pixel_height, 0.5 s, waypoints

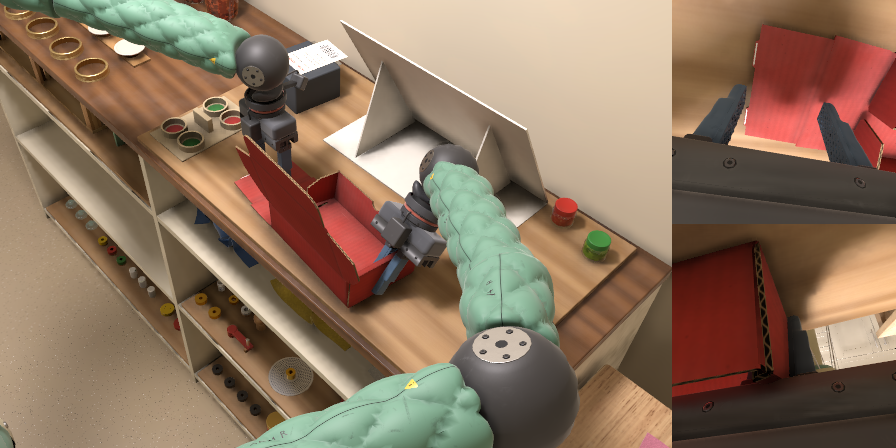R 73 903 733, -50 78 -39, 60 -1 -80, 9. L -105 884 990, 3 100 -5, 61 -6 -79, 70. Base. Camera 939, 1 72 69, 100 -1 0

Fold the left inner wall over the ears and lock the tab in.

R374291016498499501495 L271164054500500500500 B500500500
